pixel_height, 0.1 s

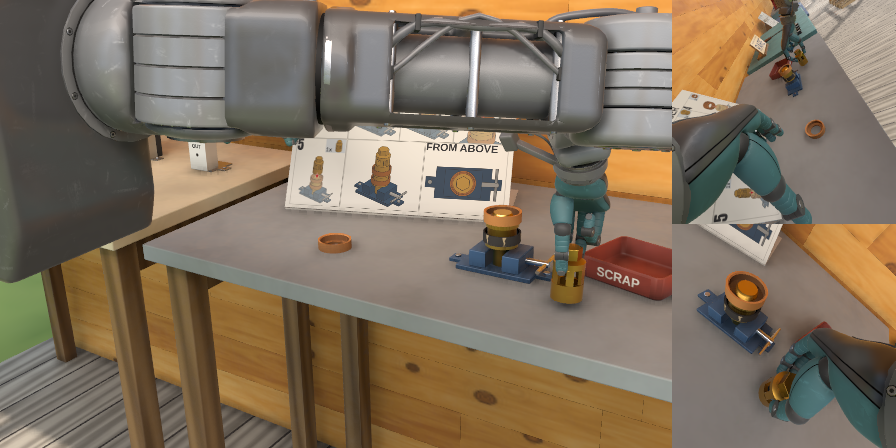R 293 424 972, -12 97 -22, 47 25 85, 34, tips 15 24 124, 24 73 125, 7 72 125, -10 44 55. L -146 314 1305, 1 100 0, -96 1 29, 96, tips 15 12 123, 21 -106 124, 4 -106 125, -13 -107 122. Base. Camera 483, -1 34 94, 100 4 0

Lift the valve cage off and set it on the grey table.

R565265053500500500487t499500500i500501500m500501500r500499500 L258137170 B500500500
